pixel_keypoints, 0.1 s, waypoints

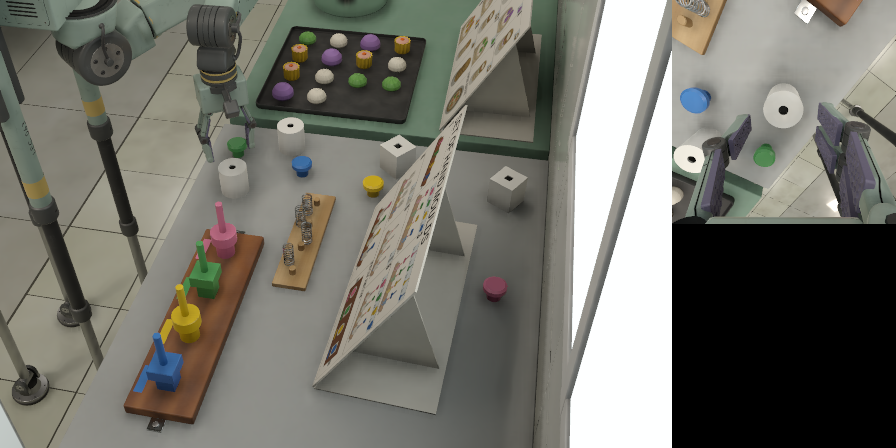R -198 -148 1562, 3 73 69, -94 25 -23, 68. Base. Camera 1081, -2 -72 -69

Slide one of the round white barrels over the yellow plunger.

R386303504415374505371391505 B500500500
